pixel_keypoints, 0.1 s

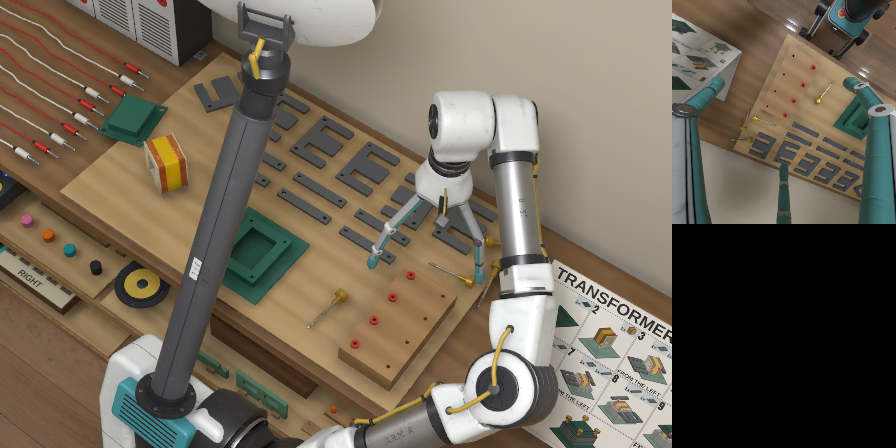R 145 33 1544, -7 59 80, -80 -52 31, 175, tips 0 -96 200, 83 48 200, -83 48 200. Base. Camera 2343, 6 -59 -80

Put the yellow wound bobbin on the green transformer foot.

R602460500642578500541482500 B502525500
